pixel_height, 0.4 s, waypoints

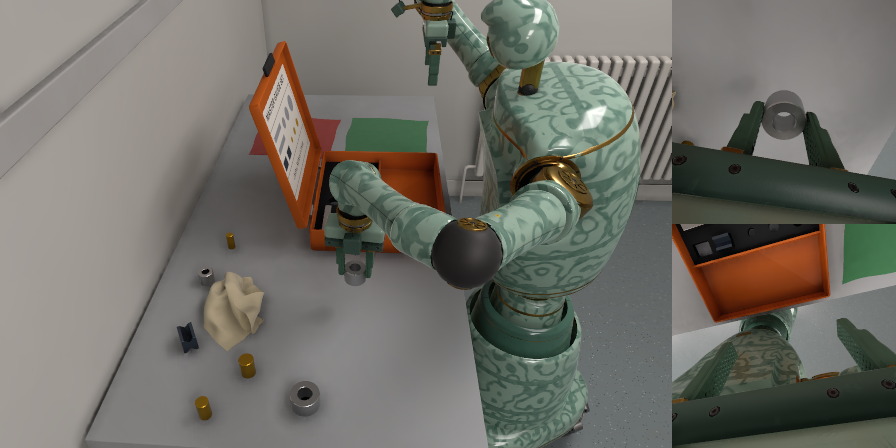R 211 495 1192, 0 100 0, 8 0 100, 110. L 21 736 774, -1 100 -1, 98 0 -19, 43. Base. Camera 861, -2 62 78, 100 2 0

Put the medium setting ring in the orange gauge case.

R430069367500500500500 L370251141501508499490 B500500499
